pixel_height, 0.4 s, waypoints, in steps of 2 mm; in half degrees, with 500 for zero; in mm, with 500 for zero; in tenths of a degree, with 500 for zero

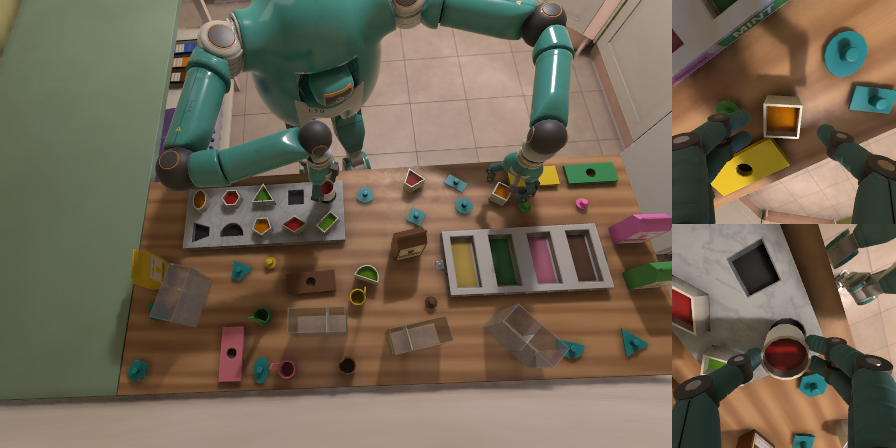R -84 908 452, 0 100 0, 35 0 94, 40, tips 0 -28 145, 12 28 147, -12 29 147. L 399 922 447, 0 100 1, -85 -1 53, 65, tips 0 41 145, 12 -40 147, -12 -41 147. Base. Camera 1841, -5 93 35, 100 6 0

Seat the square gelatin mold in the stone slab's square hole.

R325188458500500500486t500516495i500487497m500488497 L502190447500501499486t500492500i500507500m500507500 B500500500
